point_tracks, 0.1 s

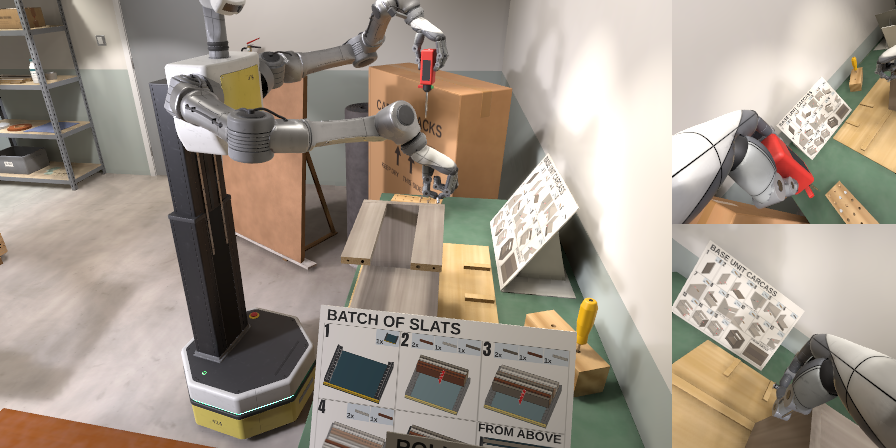R 260 -67 1215, 4 88 47, 98 7 -20, 0, tips 18 43 123, 19 59 124, 7 48 73, -11 45 65. L 298 -511 1541, 1 91 42, -85 -22 48, 35, tips 14 -25 134, 19 -77 135, 5 -76 135, -13 -64 130. Base. Camera 1509, -3 -89 -45
0: (439.9, 152.1, 1.158)
1: (432.8, 196.6, 1.217)
2: (440.8, 197.0, 1.213)
3: (0.018, 0.043, 0.123)
4: (0.019, 0.059, 0.124)
5: (0.007, 0.048, 0.073)
6: (-0.011, 0.045, 0.065)
10: (430.0, 24.9, 1.491)
11: (419.2, 64.6, 1.555)
12: (435.2, 65.6, 1.528)
13: (0.014, -0.025, 0.134)
14: (0.019, -0.077, 0.135)
15: (0.005, -0.076, 0.135)
16: (-0.013, -0.064, 0.130)
base: (0.000, 0.000, 0.000)

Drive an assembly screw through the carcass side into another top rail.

0: (440.3, 153.7, 1.150)
1: (433.3, 197.5, 1.214)
2: (441.3, 198.0, 1.210)
3: (0.017, 0.046, 0.121)
4: (0.019, 0.056, 0.123)
5: (0.007, 0.048, 0.072)
6: (-0.011, 0.045, 0.064)
10: (429.9, 24.5, 1.490)
11: (421.2, 64.3, 1.550)
12: (432.9, 65.1, 1.531)
13: (0.014, -0.075, 0.110)
14: (0.021, -0.043, 0.122)
15: (0.005, -0.056, 0.127)
16: (-0.013, -0.067, 0.131)
